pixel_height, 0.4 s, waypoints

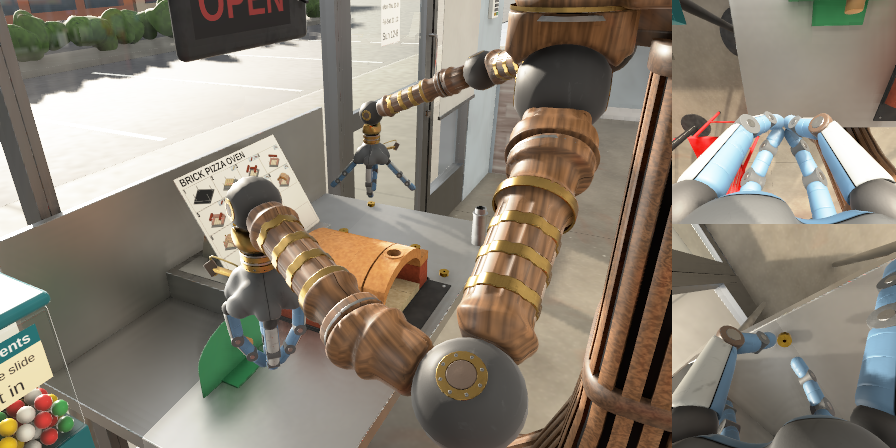R 104 723 1782, 0 100 0, -22 0 -97, 38, tips 0 -29 178, 146 0 158, 0 29 179, -143 0 160. L -133 587 714, 0 100 0, -25 0 97, 5, tips 0 12 179, 13 0 180, 0 -12 179, -14 0 180. Base. Camera 787, -2 43 90, 100 4 0

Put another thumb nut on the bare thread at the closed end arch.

R370200020500499500499t500500500i500500500m500500500r497500497 L270354200500500500499t500499500i499500500m501500500r501500499
